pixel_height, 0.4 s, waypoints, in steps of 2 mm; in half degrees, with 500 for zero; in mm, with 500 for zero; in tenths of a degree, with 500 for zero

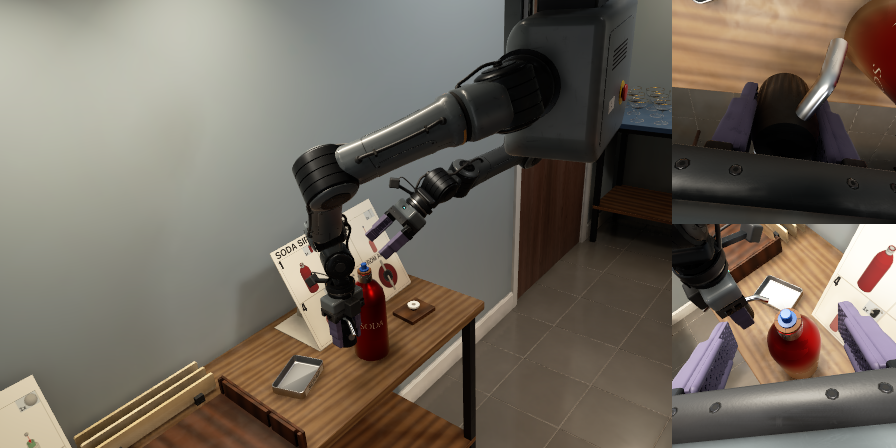R 34 669 1269, -79 58 -22, -27 0 96, 94. L -64 837 1132, 1 100 -1, 75 0 67, 47. Base. Camera 1768, -5 43 90, 99 11 0

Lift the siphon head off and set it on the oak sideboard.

R377243549500500500500 L346368426501542500490 B500500500
